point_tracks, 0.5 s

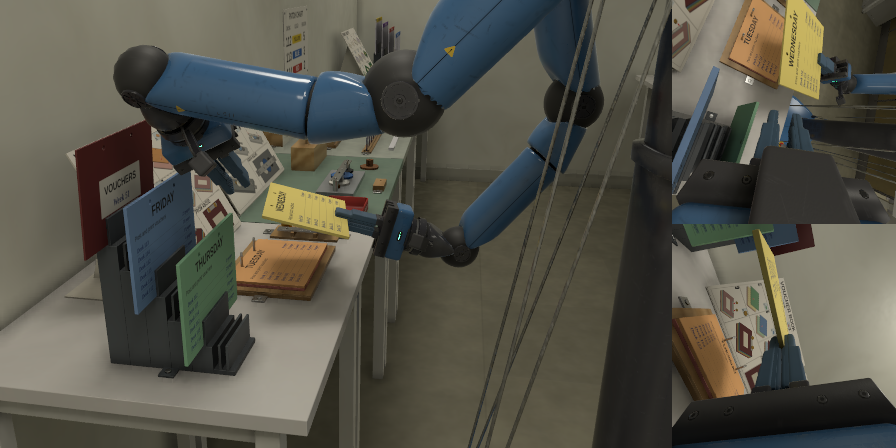R 9 -12 1220, -96 -24 -10, 26 -92 -30, 4. L -150 -66 1005, 38 51 77, 90 -40 -18, 16. Base. Camera 533, 0 -94 -34
0: (403.6, 232.3, 1.233)
1: (338.0, 222.4, 1.224)
2: (341.6, 209.9, 1.217)
10: (189.8, 128.1, 0.913)
11: (244.3, 173.6, 1.002)
12: (223.2, 183.4, 1.009)
base: (0.000, 0.000, 0.000)

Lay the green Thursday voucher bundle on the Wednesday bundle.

0: (393.8, 233.2, 1.249)
1: (328.9, 234.0, 1.264)
2: (329.2, 223.6, 1.257)
10: (175.4, 139.8, 0.848)
11: (217.6, 201.2, 0.937)
12: (193.1, 202.6, 0.943)
